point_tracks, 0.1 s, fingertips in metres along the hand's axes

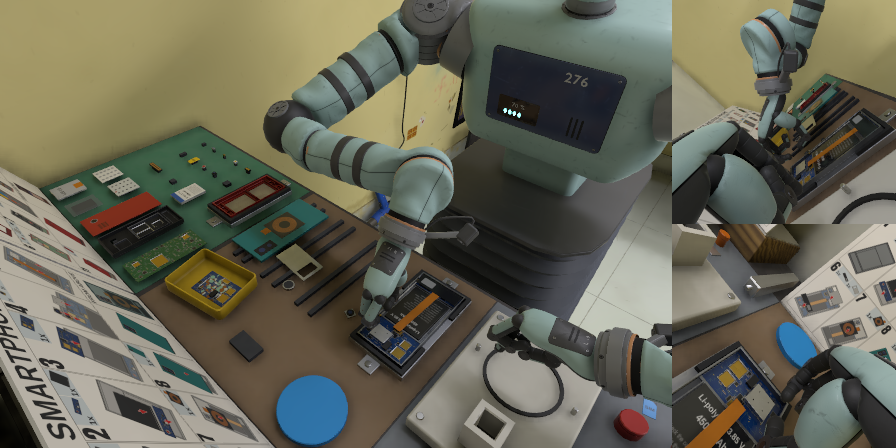R 63 132 621, -3 78 63, -61 49 -63, 9, tips 15 24 90, 15 54 92, 6 36 62. L 203 151 532, -34 50 79, 75 66 -9, 0, tips 18 -37 67, 15 -40 105, 5 -37 62. Base. Camera 537, 1 -77 -64
0: (387.6, 253.7, 0.546)
1: (384.4, 309.4, 0.630)
2: (373.5, 321.8, 0.612)
3 thumb: (0.015, 0.024, 0.090)
4 index: (0.015, 0.054, 0.092)
5 middle: (0.006, 0.036, 0.062)
10: (579.1, 314.4, 0.436)
11: (507.9, 352.7, 0.531)
12: (495.1, 341.5, 0.532)
13 thumb: (0.018, -0.037, 0.067)
14 index: (0.015, -0.040, 0.105)
15 middle: (0.005, -0.037, 0.062)
base: (0.000, 0.000, 0.000)

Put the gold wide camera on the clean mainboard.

0: (381.6, 243.4, 0.571)
1: (377.7, 299.2, 0.654)
2: (370.7, 310.5, 0.636)
3 thumb: (0.015, 0.026, 0.090)
4 index: (0.015, 0.051, 0.092)
10: (578.5, 313.8, 0.436)
11: (507.5, 352.3, 0.531)
12: (494.6, 341.1, 0.533)
14 index: (0.014, -0.040, 0.104)
15 middle: (0.005, -0.037, 0.063)
